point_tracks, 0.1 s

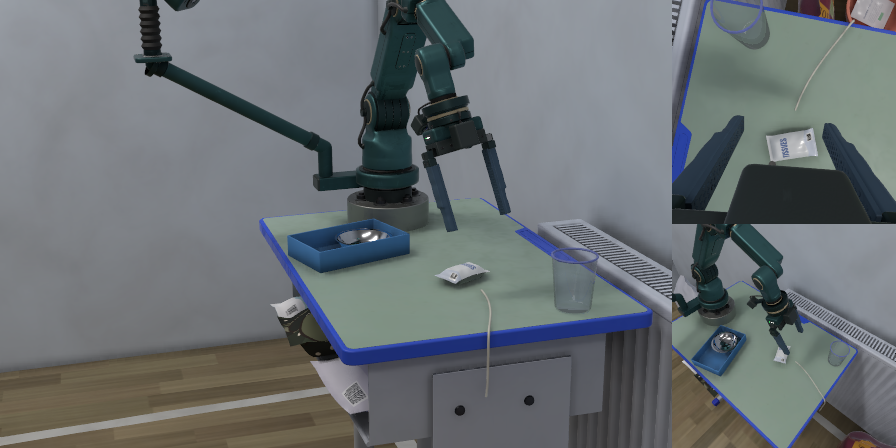R 206 -14 1495, 28 96 4, -90 28 -33, 79. Camera 532, -3 -96 -29
0: (453.3, 134.7, 1.490)
1: (505.0, 204.4, 1.511)
2: (446.8, 223.2, 1.479)

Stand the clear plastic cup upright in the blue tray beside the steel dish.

0: (507.1, 134.6, 1.458)
1: (559.3, 209.2, 1.460)
2: (498.4, 222.6, 1.428)
